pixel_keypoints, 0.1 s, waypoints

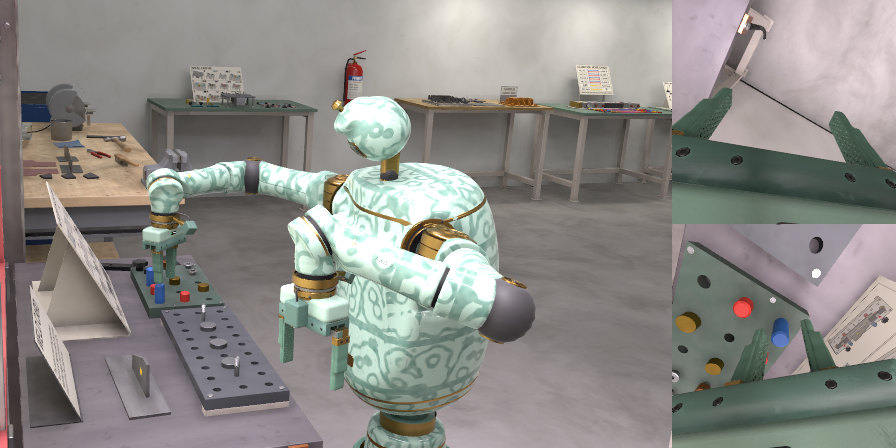R -403 121 1981, -5 97 24, -40 20 -89, 38. L -38 220 1292, -5 97 25, 66 22 -72, 110. Base. Camera 728, 6 -97 -25

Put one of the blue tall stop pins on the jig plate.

R325502509332570508317580509 L478601499502734499448691499 B500500500
